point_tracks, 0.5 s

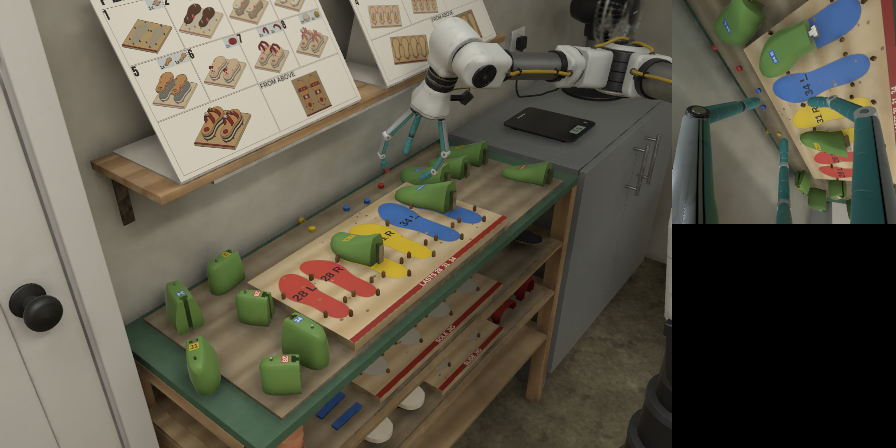R 147 -130 1369, -24 68 69, -14 68 -72, 82, tips 0 -47 199, 41 24 199, -41 23 199. Base. Camera 785, -5 -85 -53
0: (423.0, 117.5, 1.286)
1: (405.5, 148.1, 1.406)
2: (402.3, 177.0, 1.332)
3: (0.000, -0.047, 0.199)
4: (0.041, 0.024, 0.199)
5: (-0.041, 0.023, 0.199)
base: (0.000, 0.000, 0.000)

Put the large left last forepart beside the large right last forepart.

0: (455.5, 118.5, 1.401)
1: (437.8, 147.3, 1.520)
2: (436.0, 173.6, 1.446)
3: (0.000, -0.048, 0.199)
